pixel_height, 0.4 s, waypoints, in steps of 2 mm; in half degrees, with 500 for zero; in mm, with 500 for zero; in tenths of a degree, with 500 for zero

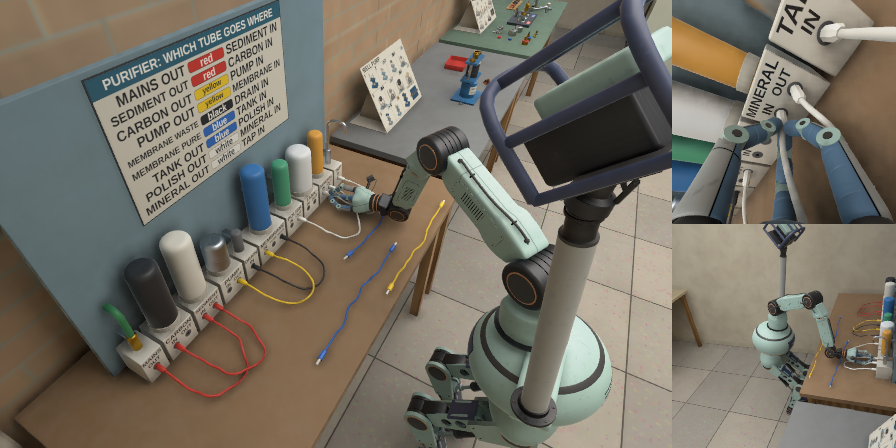R -6 926 1148, -89 15 43, 10 99 -13, 2, tips 0 -11 147, 6 5 146, -6 5 146. Base. Camera 1766, 0 68 73, 100 0 0

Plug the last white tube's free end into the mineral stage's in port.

R332195420500500500498t500523486i498496498m503497497
